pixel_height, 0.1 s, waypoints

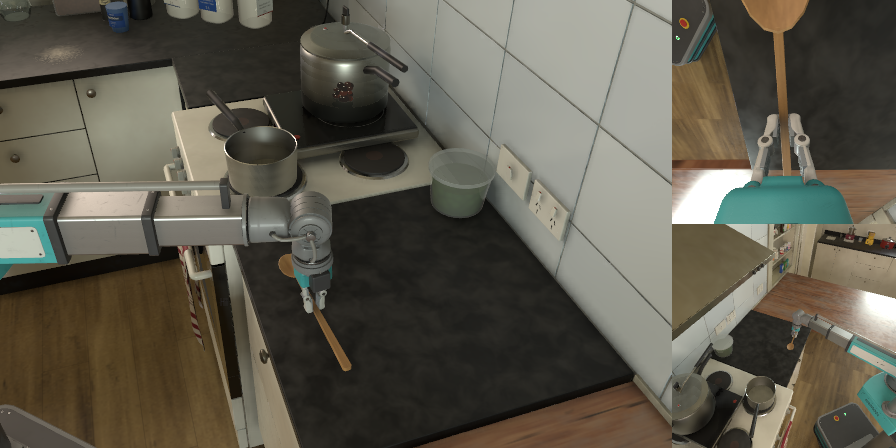R -33 861 842, 2 100 1, 92 -2 39, 9. Camera 952, 0 63 78, 100 -1 0

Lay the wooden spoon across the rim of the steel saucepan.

R313292118500500500491
